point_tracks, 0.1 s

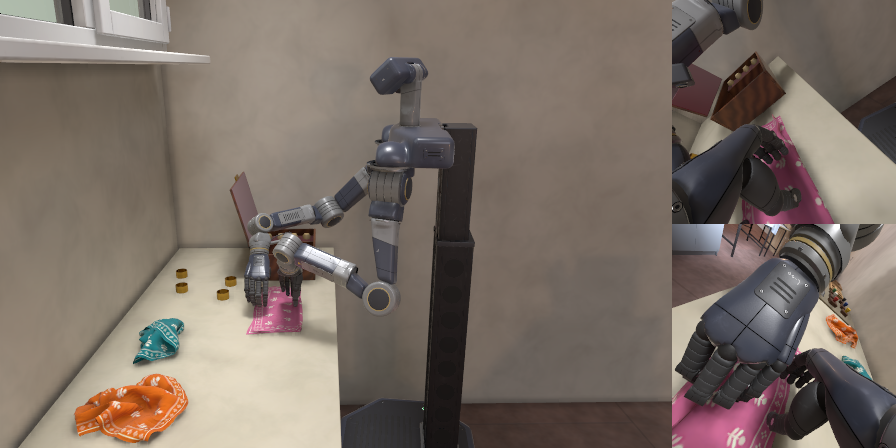R -227 234 1627, 0 96 28, 4 28 -96, 50, tips 15 14 124, 21 79 125, 4 80 126, -13 80 122, -28 82 109. L -126 232 1632, 0 95 30, 4 30 -95, 50, tips 15 -14 124, 21 -79 125, 4 -79 126, -12 -80 122, -27 -81 110. Base. Camera 1542, 0 -96 -29
0: (261.6, 261.5, 1.593)
1: (264.2, 292.5, 1.661)
2: (262.1, 301.8, 1.594)
3: (0.015, 0.014, 0.124)
4: (0.021, 0.079, 0.125)
5: (0.004, 0.080, 0.126)
6: (-0.013, 0.080, 0.122)
7: (-0.028, 0.082, 0.109)
10: (294.3, 261.1, 1.596)
11: (294.8, 301.3, 1.599)
12: (295.5, 291.6, 1.666)
13: (0.015, -0.014, 0.124)
14: (0.021, -0.079, 0.125)
15: (0.004, -0.079, 0.126)
16: (-0.012, -0.080, 0.122)
17: (-0.027, -0.081, 0.110)
base: (0.000, 0.000, 0.000)

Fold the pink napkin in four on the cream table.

0: (261.9, 265.2, 1.598)
1: (264.4, 296.0, 1.666)
2: (262.3, 305.4, 1.599)
10: (294.3, 265.0, 1.601)
11: (294.8, 305.0, 1.604)
12: (295.5, 295.2, 1.671)
